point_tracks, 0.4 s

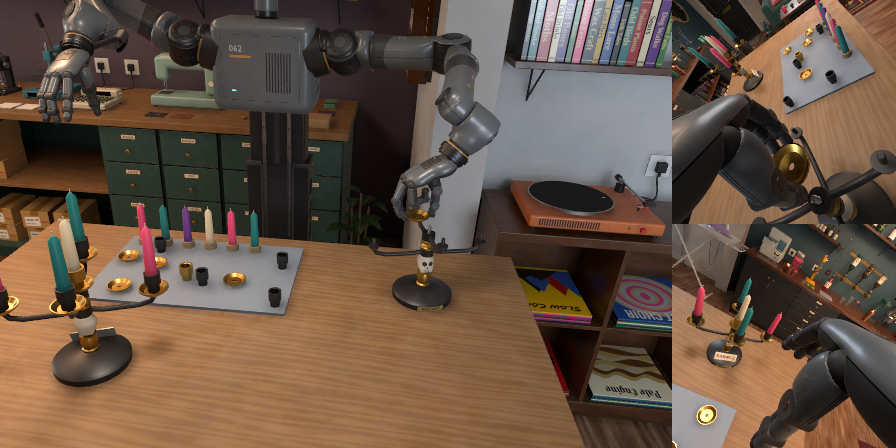R -544 -236 1121, 8 95 29, -18 30 -94, 96, tips 17 -13 122, 29 106 123, 6 107 125, -18 107 121. L 172 -27 1147, -5 90 44, 98 -4 20, 46, tips 16 -9 124, 26 -72 125, 6 -72 124, -14 -43 57. Camera 1557, 3 -90 -44
0: (66.3, 52.8, 1.086)
1: (95.5, 109.3, 1.175)
2: (60.9, 114.8, 1.066)
3: (0.017, -0.013, 0.122)
4: (0.029, 0.106, 0.123)
5: (0.006, 0.107, 0.125)
6: (-0.018, 0.107, 0.121)
10: (420.7, 158.1, 1.094)
11: (428.5, 209.9, 1.153)
12: (399.5, 211.1, 1.140)
13: (0.016, -0.009, 0.124)
14: (0.026, -0.072, 0.125)
15: (0.006, -0.072, 0.124)
16: (-0.014, -0.043, 0.057)

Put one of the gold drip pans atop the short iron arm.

0: (66.2, 52.8, 1.086)
1: (95.4, 109.3, 1.175)
2: (60.8, 114.8, 1.066)
10: (442.3, 163.6, 1.084)
11: (445.7, 215.3, 1.144)
12: (424.1, 217.5, 1.128)
13: (0.017, -0.018, 0.123)
14: (0.026, -0.069, 0.124)
15: (0.006, -0.068, 0.123)
16: (-0.013, -0.043, 0.057)
